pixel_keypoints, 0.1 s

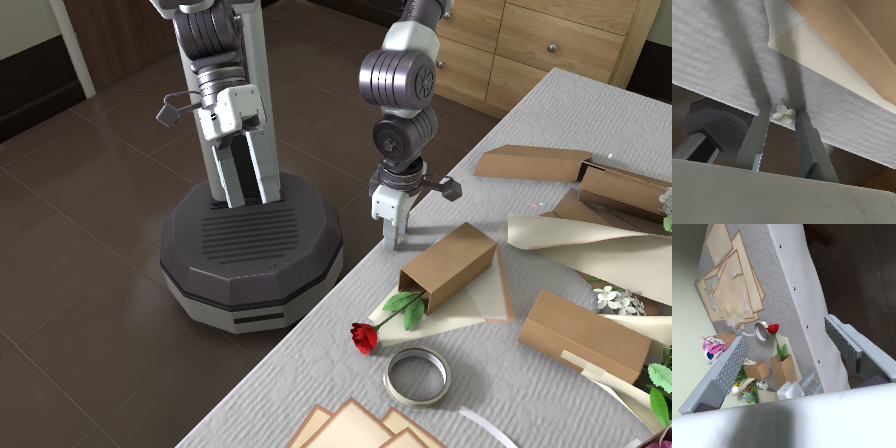R -116 -39 778, 23 97 12, -54 3 84, 104. L 100 27 963, 1 70 71, -46 63 -62, 32. Camera 704, -1 -70 -71

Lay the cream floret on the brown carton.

R393328500435452500398462500 L562447504553537508562514500
